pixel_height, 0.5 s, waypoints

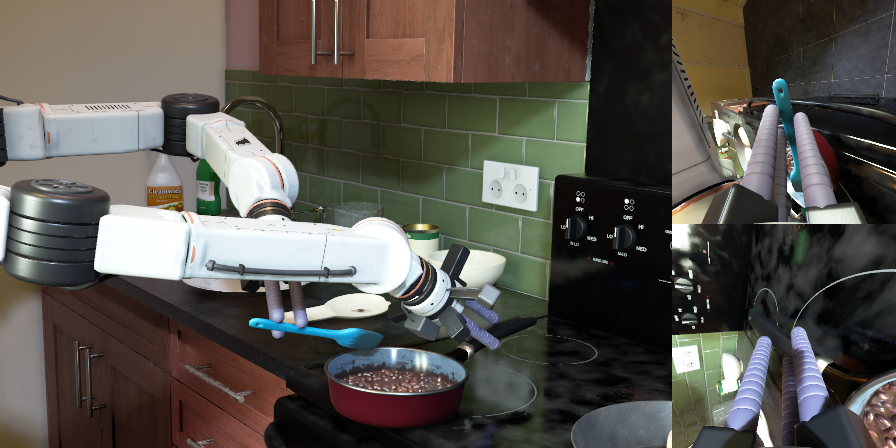R 215 382 1257, 67 56 49, 31 39 -87, 29. L -61 333 1136, 17 61 -77, -52 72 46, 23. Camera 454, 0 18 98, 100 -1 0

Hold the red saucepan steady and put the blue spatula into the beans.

R484331073501501500490 L319356075500500500492
